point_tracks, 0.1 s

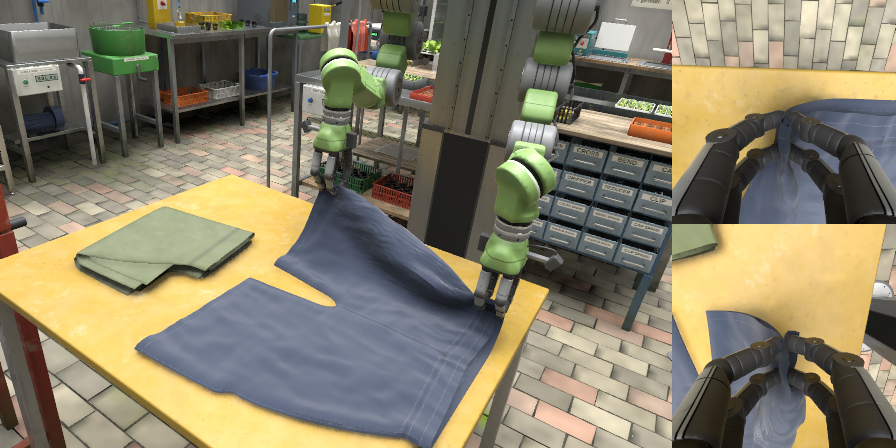R -12 -85 1142, -8 89 44, 56 -32 76, 0, tips 18 -7 146, 18 9 146, -18 8 145, -18 -8 146. L 290 150 933, -6 89 45, -56 35 -76, 1, tips 18 9 146, 18 -8 146, -18 -9 146, -18 8 146. Base. Camera 593, 7 -89 -45
0: (333.9, 134.0, 1.090)
1: (327.0, 186.7, 1.135)
2: (332.0, 184.4, 1.150)
3: (0.018, -0.007, 0.146)
4: (0.018, 0.009, 0.146)
5: (-0.018, 0.008, 0.145)
6: (-0.018, -0.008, 0.146)
10: (506.0, 248.0, 0.878)
11: (490.0, 307.0, 0.924)
12: (493.7, 301.6, 0.941)
13: (0.018, 0.009, 0.146)
14: (0.018, -0.008, 0.146)
15: (-0.018, -0.009, 0.146)
16: (-0.018, 0.008, 0.146)
base: (0.000, 0.000, 0.000)

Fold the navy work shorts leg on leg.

0: (330.9, 127.1, 1.071)
1: (323.7, 181.1, 1.115)
2: (328.8, 178.9, 1.130)
3: (0.018, 0.022, 0.127)
4: (0.018, -0.032, 0.116)
5: (-0.018, -0.031, 0.117)
6: (-0.018, 0.033, 0.115)
10: (506.3, 245.9, 0.872)
11: (490.3, 305.2, 0.919)
12: (493.8, 300.1, 0.934)
13: (0.018, -0.020, 0.127)
14: (0.018, 0.034, 0.115)
15: (-0.018, 0.031, 0.116)
16: (-0.018, -0.033, 0.115)
